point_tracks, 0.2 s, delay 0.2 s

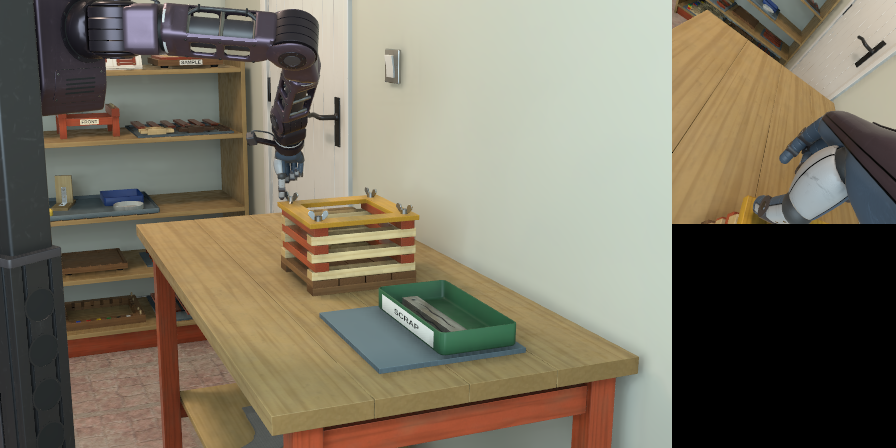R -116 -71 1982, -1 97 24, -6 -24 97, 24, tips 15 14 105, 13 65 105, 5 36 62, -8 34 56, -18 32 50. Base. Camera 544, -1 -97 -23
0: (281.5, 136.1, 1.953)
1: (281.8, 192.7, 1.961)
2: (281.6, 188.6, 2.003)
3: (0.015, 0.014, 0.105)
4: (0.013, 0.065, 0.105)
5: (0.005, 0.036, 0.062)
6: (-0.008, 0.034, 0.056)
7: (-0.018, 0.032, 0.050)
base: (0.000, 0.000, 0.000)

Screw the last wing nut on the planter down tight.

0: (292.3, 135.1, 1.960)
1: (290.5, 191.3, 1.970)
2: (295.0, 187.7, 2.008)
3: (0.012, 0.019, 0.104)
4: (0.013, 0.064, 0.105)
5: (0.005, 0.037, 0.062)
6: (-0.008, 0.034, 0.055)
